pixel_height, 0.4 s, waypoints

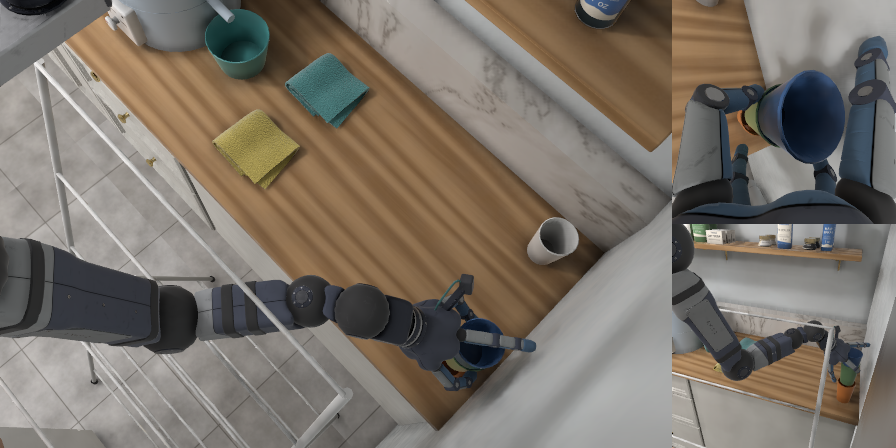R 230 962 132, 72 69 -9, -12 0 -99, 65, tips 0 -41 146, 99 0 141, 0 40 146, -90 0 145. Base. Camera 1150, 2 94 33, 100 -2 0

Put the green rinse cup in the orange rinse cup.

R466349160500499499485t500509498i500500500m500486497r500500500 B500500500
